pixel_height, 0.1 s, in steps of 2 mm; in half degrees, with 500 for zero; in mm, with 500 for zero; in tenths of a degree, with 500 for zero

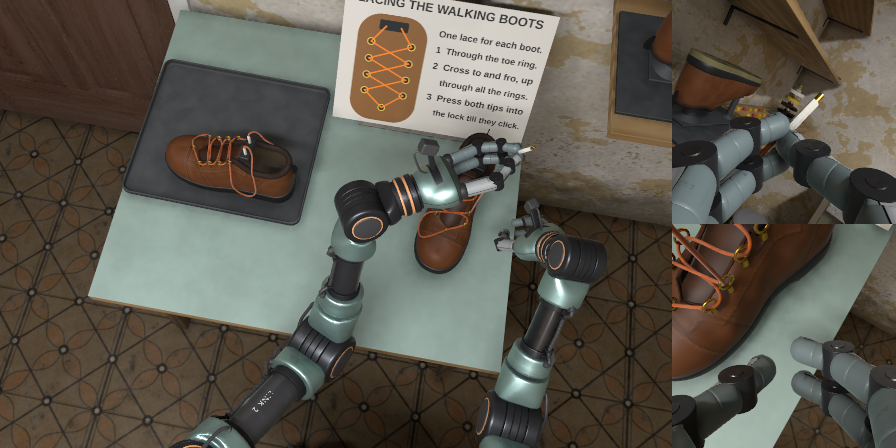R 348 1248 472, -18 84 51, 92 -5 39, 9, tips 0 -14 146, 12 12 147, -12 12 147. L 266 923 464, 94 -15 30, 21 -43 -88, 0, tips 0 4 146, 12 -5 148, -12 -3 147. Base. Camera 2144, 1 93 36, 100 -1 0

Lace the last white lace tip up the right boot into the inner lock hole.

R512230448500500500499t500500501i500500500m500500500 L514143632499497494500t500494497i500506498m500503499 B500500500
